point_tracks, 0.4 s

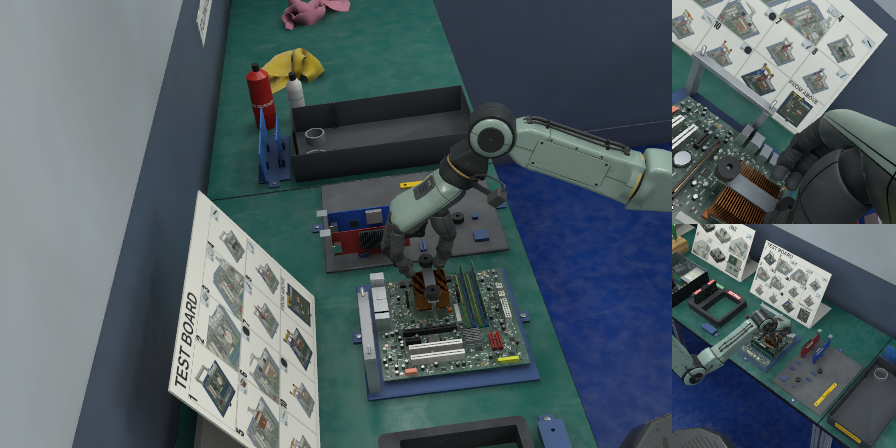R 146 65 1389, 13 78 61, -99 13 4, 32, tips 17 29 149, 31 80 150, 8 80 150, -13 48 80. Base. Camera 991, -12 -79 -61
0: (416.7, 204.7, 1.316)
1: (436.8, 259.5, 1.388)
2: (406.2, 263.6, 1.390)
3: (0.017, 0.029, 0.149)
4: (0.031, 0.080, 0.150)
5: (0.008, 0.080, 0.150)
6: (-0.013, 0.048, 0.080)
base: (0.000, 0.000, 0.000)

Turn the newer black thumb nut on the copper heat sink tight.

0: (425.7, 195.7, 1.333)
1: (444.2, 250.6, 1.405)
2: (415.5, 254.3, 1.407)
3: (0.020, 0.032, 0.149)
5: (0.009, 0.080, 0.150)
base: (0.000, 0.000, 0.001)
